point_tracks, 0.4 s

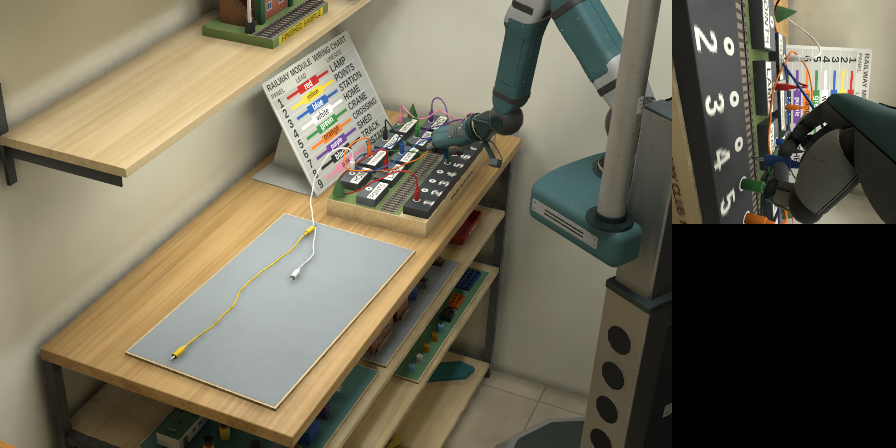R 260 -172 2530, 0 28 96, -99 -11 3, 1, tips 17 34 107, 19 56 108, 7 45 63. Base. Camera 2102, 0 -85 -52
0: (449.0, 132.7, 2.415)
1: (448.2, 151.5, 2.529)
2: (439.3, 150.5, 2.530)
3: (0.017, 0.034, 0.107)
4: (0.019, 0.056, 0.108)
5: (0.007, 0.045, 0.063)
base: (0.000, 0.000, 0.000)

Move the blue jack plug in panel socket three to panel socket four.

0: (445.7, 133.9, 2.412)
1: (443.9, 152.5, 2.527)
2: (435.6, 151.7, 2.527)
3: (0.018, 0.039, 0.104)
4: (0.020, 0.051, 0.106)
